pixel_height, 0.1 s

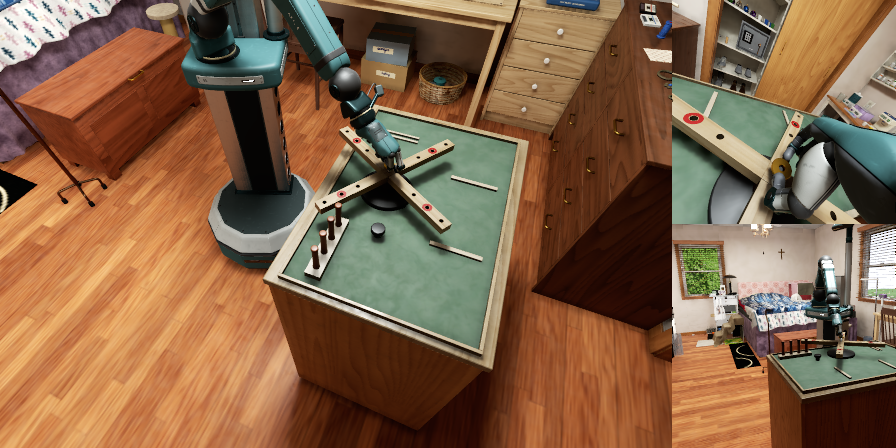R 135 665 697, 22 97 7, 53 -6 -84, 13, tips 18 27 107, 18 65 108, 7 45 63. Base. Camera 767, -1 79 61, 100 1 0

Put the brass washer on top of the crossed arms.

R389168096500501500487t499503498i501494498m500500500 B500500500
